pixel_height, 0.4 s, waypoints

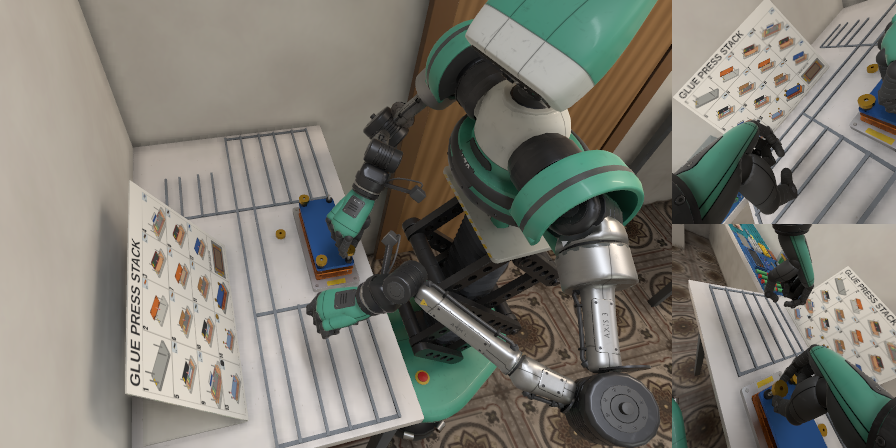R 83 841 598, 0 100 -1, -61 -1 -79, 10, tips 15 30 124, 15 64 125, 6 45 63, -10 42 56, -22 42 51. L 49 827 412, 1 100 1, 100 0 -7, 9, tips 18 -30 107, 18 -64 108, 7 -43 74, -10 -40 66, -21 -39 60. Base. Camera 948, 5 78 62, 100 -6 0

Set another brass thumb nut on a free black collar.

R348248102500500500490t502512497i502489497m500500500r500500500l501500500 L333321121500500500499t500500500i500500500m500500499r500500500l500500500 B500500500
